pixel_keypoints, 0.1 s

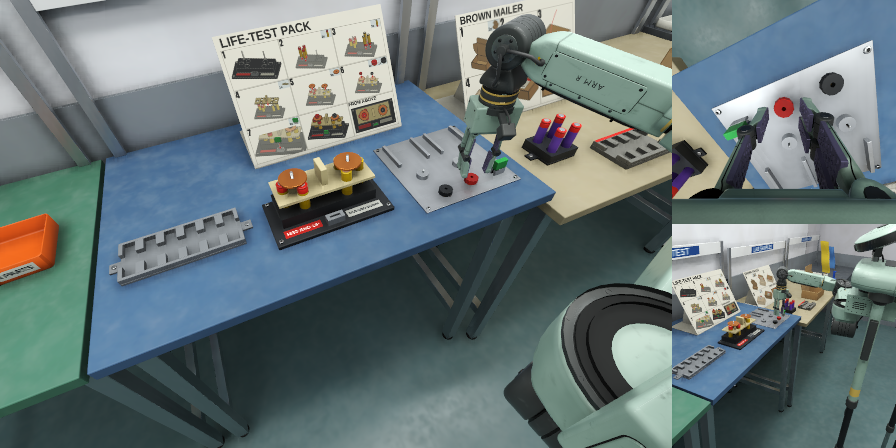R 302 -128 720, 5 67 74, -100 4 4, 39. Base. Camera 517, -5 -67 -74

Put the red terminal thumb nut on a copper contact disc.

R651344517650417514623419515 B500500500
